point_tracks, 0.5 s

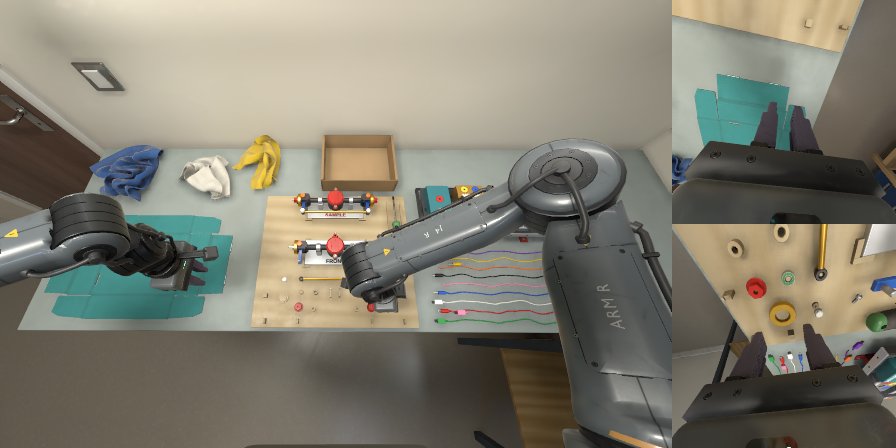R 151 198 674, 34 39 86, 1 -91 41, 53. L -332 125 598, 0 40 92, 0 92 -40, 21. Base. Head 0 66. Camera 768, 0 -41 -91
0: (382.6, 288.5, 0.572)
1: (391.4, 309.5, 0.660)
2: (389.2, 281.9, 0.689)
10: (167.1, 262.0, 0.488)
11: (195.9, 283.5, 0.590)
12: (199.7, 266.4, 0.606)
base: (0.000, 0.000, 0.000)
head: (-0.002, 1.152)

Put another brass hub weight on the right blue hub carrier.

0: (384.4, 289.8, 0.594)
1: (392.7, 309.8, 0.683)
2: (390.4, 283.1, 0.712)
